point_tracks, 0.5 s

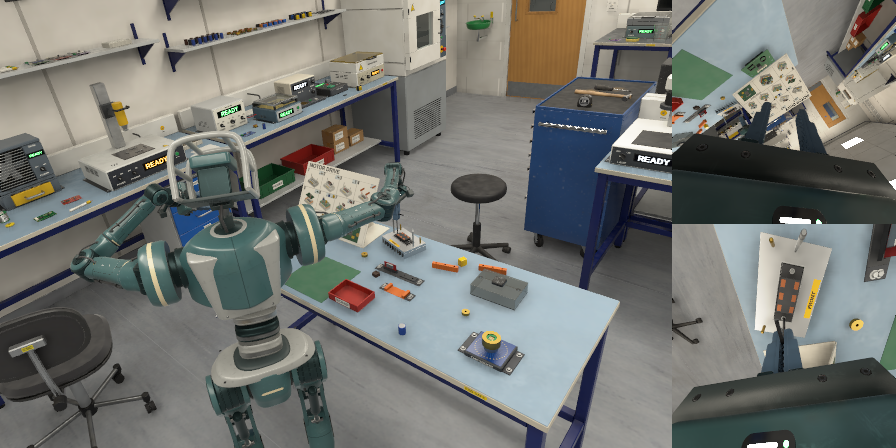R 250 -31 1964, 12 86 49, -61 45 -65, 3. L -481 -80 1750, 55 8 83, -34 -89 31, 36. Base. Camera 1883, -12 -86 -50
0: (393.7, 189.5, 1.905)
1: (396.9, 214.3, 1.972)
2: (394.0, 216.8, 1.957)
10: (177.4, 197.1, 1.651)
11: (202.4, 194.7, 1.759)
12: (206.3, 207.9, 1.742)
base: (0.000, 0.000, 0.000)

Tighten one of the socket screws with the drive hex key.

0: (393.5, 189.4, 1.905)
1: (396.5, 214.3, 1.970)
2: (393.9, 216.5, 1.957)
10: (177.7, 197.0, 1.651)
11: (202.6, 194.7, 1.760)
12: (206.5, 207.8, 1.742)
